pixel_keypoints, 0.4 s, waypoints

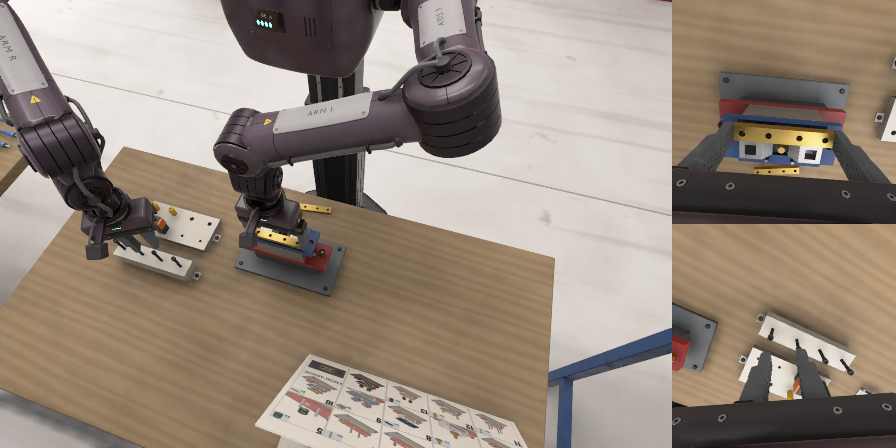R -381 40 777, 3 49 87, -98 20 -8, 26. L -120 25 798, 3 50 87, -95 -25 17, 103. Base. Camera 857, -3 -49 -87

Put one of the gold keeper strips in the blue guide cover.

R278482500 L431470499417506498468527500 B500500500
